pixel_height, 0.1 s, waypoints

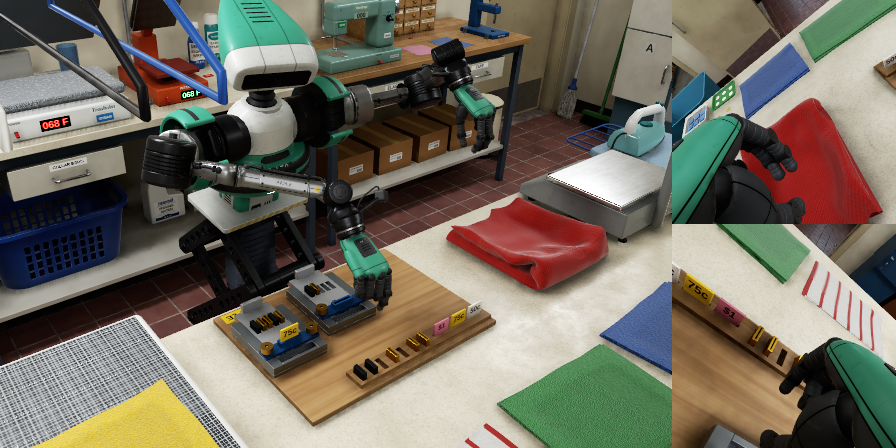R 86 781 1078, -1 100 2, 60 2 -80, 23, tips 15 20 124, 15 74 125, 7 44 74, -10 40 66, -21 39 60. L 333 605 1464, 1 100 -1, -67 1 74, 24, tips 15 -28 124, 24 -66 125, 7 -66 125, -10 -40 66, -22 -39 60. Base. Camera 870, 1 49 87, 100 -2 0

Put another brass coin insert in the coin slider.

R408316087499502500499t500500500i500501500m500500500r500500500l500500500 L469144264500500500501t500500500i500499500r500500500l500500500 B500500500
